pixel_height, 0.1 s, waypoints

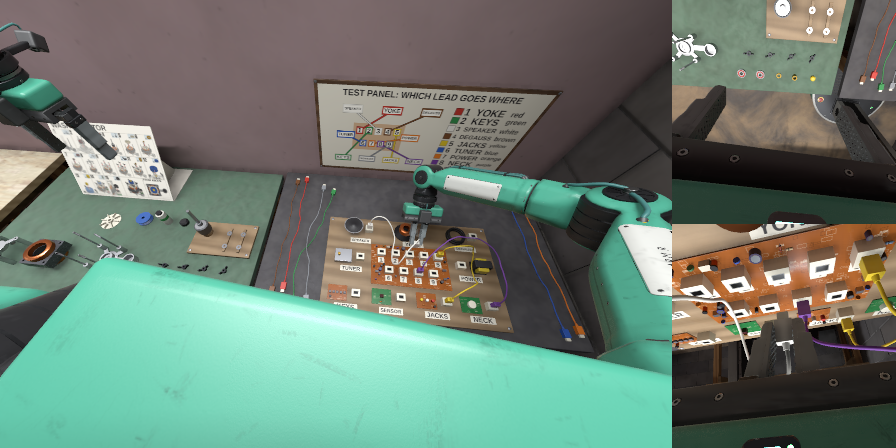R 264 654 346, -6 79 -61, 99 0 -11, 17. L -504 295 363, 0 100 0, 98 0 -20, 110. Base. Camera 762, 0 85 53, 100 0 0

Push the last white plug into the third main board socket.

R414242095502501499483 L080147467 B500501500
